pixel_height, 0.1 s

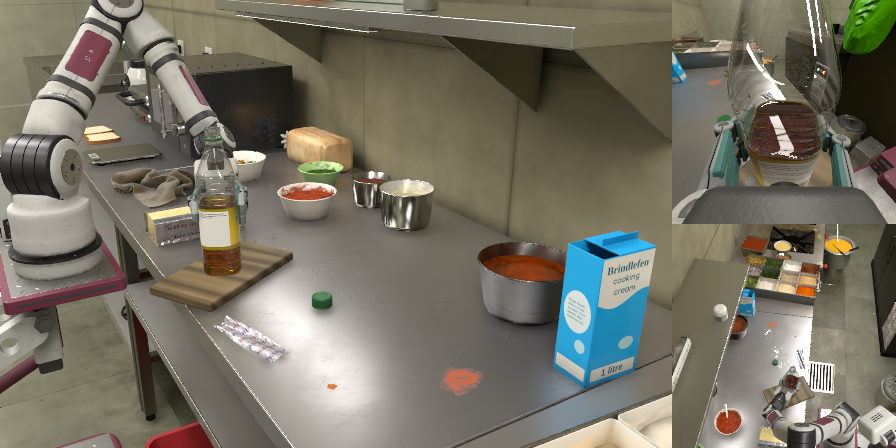R -219 407 1141, 17 29 -94, -98 0 -17, 70. Camera 545, 0 36 93, 100 1 0

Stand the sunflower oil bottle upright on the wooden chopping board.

R218210139500500500494
